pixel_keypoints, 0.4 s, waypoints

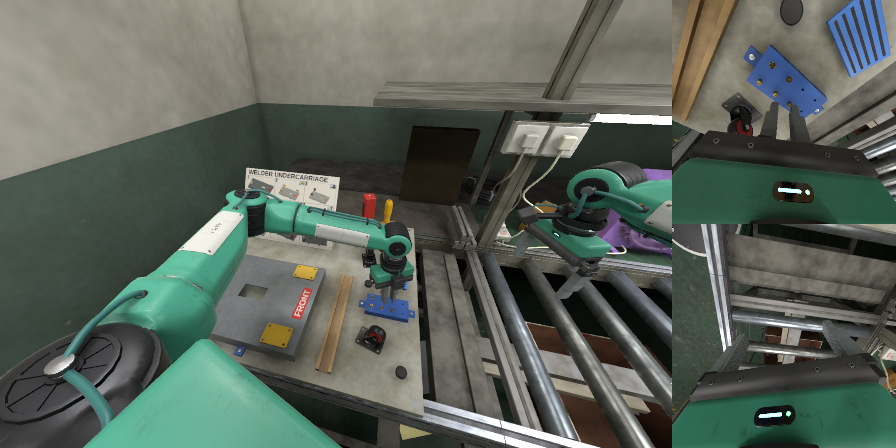R 451 104 498, 1 81 59, -8 -59 80, 110. L 156 219 665, 4 87 50, 96 -17 23, 17. Base. Camera 645, -1 -81 -59

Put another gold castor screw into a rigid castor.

R733504499727605499679538499 L560563499561607499550611499 B500500500
